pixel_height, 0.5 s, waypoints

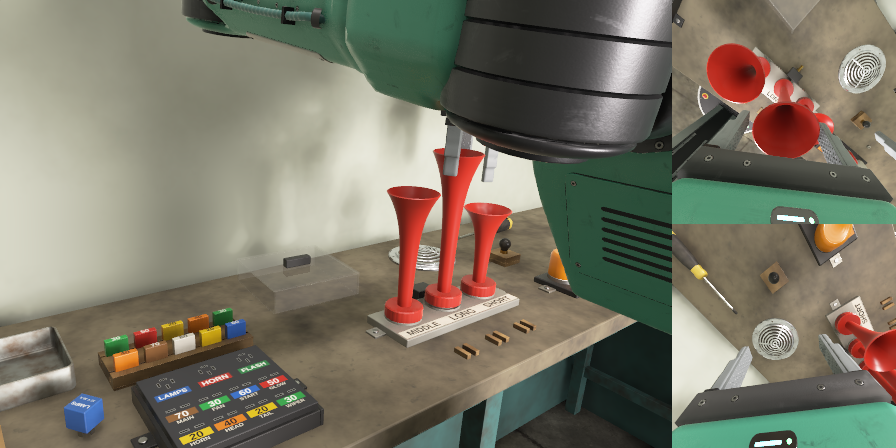R 285 211 1052, 0 100 1, 20 1 -98, 93. L 194 154 828, -1 100 2, 39 -1 92, 93. Base. Camera 412, 1 30 95, 100 -4 0

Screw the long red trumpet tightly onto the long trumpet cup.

R475169201 L457160259502374498500 B500500500
